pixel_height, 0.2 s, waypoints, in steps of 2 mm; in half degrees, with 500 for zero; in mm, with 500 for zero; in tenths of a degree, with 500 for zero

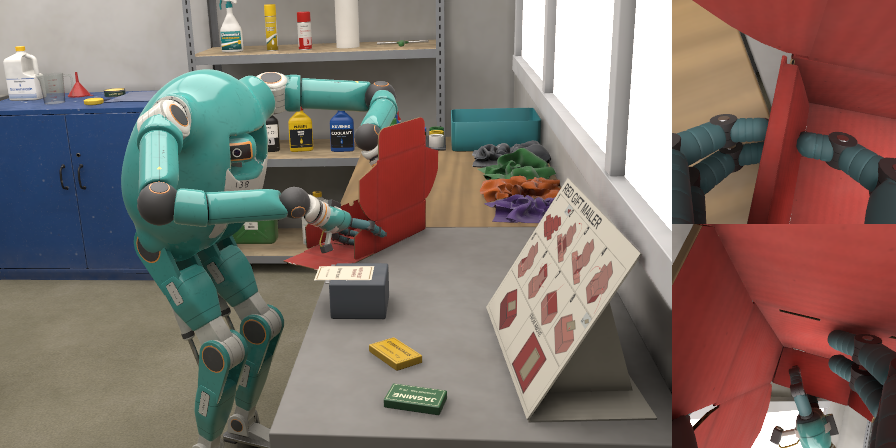R 46 625 1868, 69 53 49, -70 32 64, 75, tips 0 -48 145, 12 42 145, -12 45 147. L 171 628 2031, 45 86 -24, -51 2 -86, 17, tips 0 18 128, 12 -16 126, -12 -15 132. Base. Camera 1463, -1 30 95, 100 4 0

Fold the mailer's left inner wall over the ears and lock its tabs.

R367242410498498501498t500505500i500504501m500500500 L411215417500499500484t500483490i500502499m500527486 B500500500
